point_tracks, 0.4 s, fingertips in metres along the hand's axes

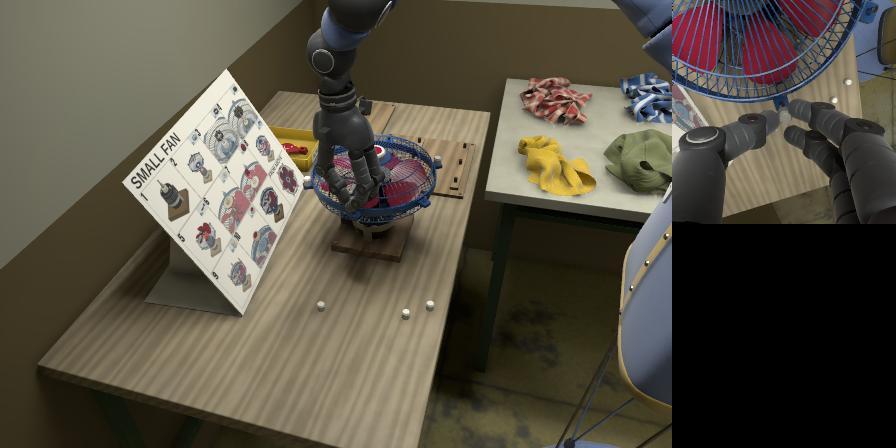R 27 -49 1004, 13 80 58, 78 29 -56, 6, tips 0 -16 177, 15 14 178, -15 11 177. Base. Camera 782, -4 -78 -62
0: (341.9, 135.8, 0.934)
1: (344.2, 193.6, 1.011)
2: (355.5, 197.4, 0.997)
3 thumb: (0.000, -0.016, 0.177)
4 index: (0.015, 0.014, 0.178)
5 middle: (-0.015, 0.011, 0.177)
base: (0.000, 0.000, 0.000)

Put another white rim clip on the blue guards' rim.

0: (341.5, 140.0, 0.944)
1: (345.6, 197.0, 1.021)
2: (355.7, 200.2, 1.007)
3 thumb: (0.000, -0.014, 0.176)
4 index: (0.015, 0.011, 0.177)
5 middle: (-0.015, 0.011, 0.178)
